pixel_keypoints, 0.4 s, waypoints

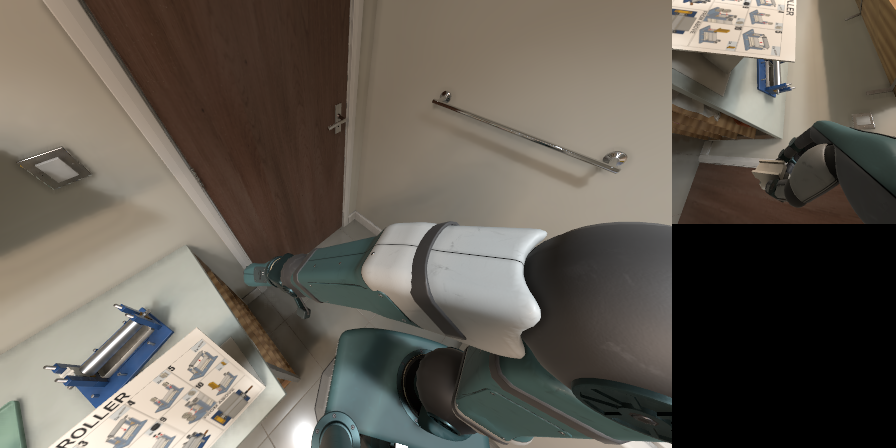R -178 128 601, -3 8 100, -100 5 -3, 17, tips 16 29 125, 21 61 126, 3 62 125. Base. Camera 804, 0 -60 -80

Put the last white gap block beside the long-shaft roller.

R418581500437569499429570500t501509498i500493498m500497499 B594512648
